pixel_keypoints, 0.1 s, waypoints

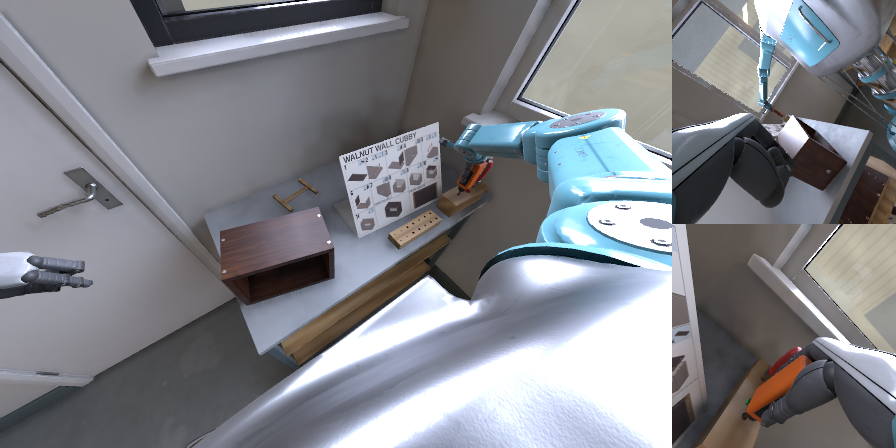R 477 -177 793, 13 55 82, 86 -48 18, 38, tips 11 12 128, 23 65 129, 3 64 135. L -451 104 399, 25 35 90, -92 38 11, 0, tips 21 -44 81, 17 -48 124, 6 -43 74. Base. Head -34 52. Camera 1467, 0 -61 -79

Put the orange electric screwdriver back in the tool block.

R647382499628428501638420498t499500500i500499500m500499500 L137568501243588500252582500t501499500i500500500m500500500 B500500500 E498499
